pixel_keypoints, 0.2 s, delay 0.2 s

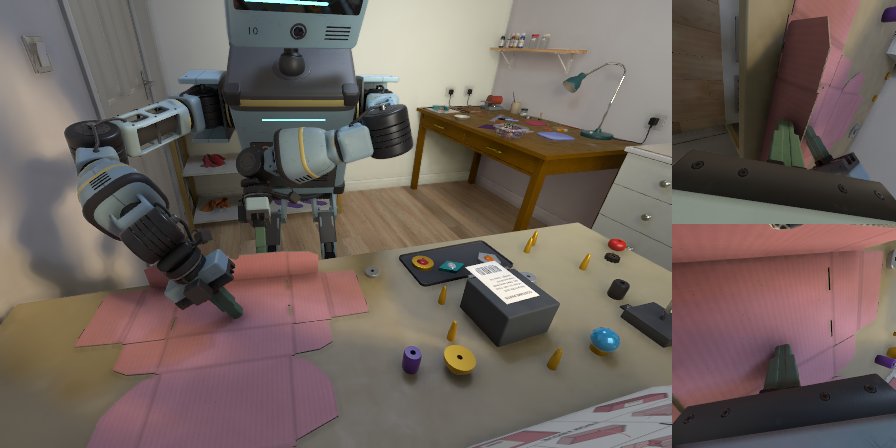R -197 169 627, 48 72 50, 85 -51 -8, 0. L -167 70 721, 9 99 -13, 16 -15 -98, 0. Base. Camera 476, 2 -87 -49

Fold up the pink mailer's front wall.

R358572510396633512404626512 L423491462426572466426572467 B500500500
